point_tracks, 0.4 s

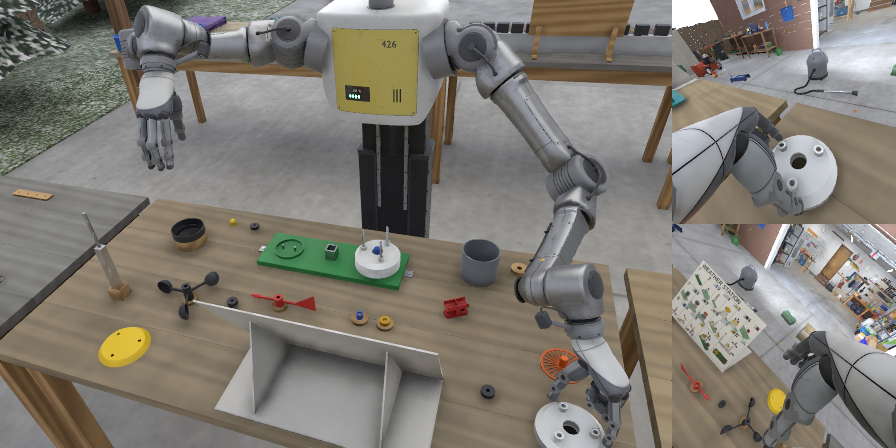R -327 -154 981, 7 80 59, -7 59 -80, 104, tips 9 -10 133, 25 112 135, 6 113 135, -11 113 131. L 430 341 853, -20 88 43, -60 -46 66, 62, tips 10 2 134, 16 -105 135, 7 -47 80, -11 -44 71. Base. Camera 847, -7 -80 -59
0: (157.2, 90.1, 0.910)
1: (184.0, 133.5, 1.031)
2: (163.7, 162.1, 0.932)
3: (0.009, -0.010, 0.133)
4: (0.025, 0.112, 0.135)
5: (0.006, 0.113, 0.135)
6: (-0.011, 0.113, 0.131)
10: (608.5, 364.6, 0.801)
11: (557.5, 399.5, 0.880)
12: (600.5, 433.0, 0.826)
13: (0.010, 0.002, 0.134)
14: (0.016, -0.105, 0.135)
15: (0.007, -0.047, 0.080)
16: (-0.011, -0.044, 0.071)
base: (0.000, 0.000, 0.000)

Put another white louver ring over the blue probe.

0: (157.1, 90.1, 0.910)
1: (184.0, 133.6, 1.031)
2: (163.6, 162.1, 0.932)
5: (0.007, 0.113, 0.135)
10: (608.2, 364.8, 0.801)
11: (559.4, 401.4, 0.877)
12: (597.8, 431.2, 0.828)
13: (0.011, -0.004, 0.134)
14: (0.016, -0.099, 0.135)
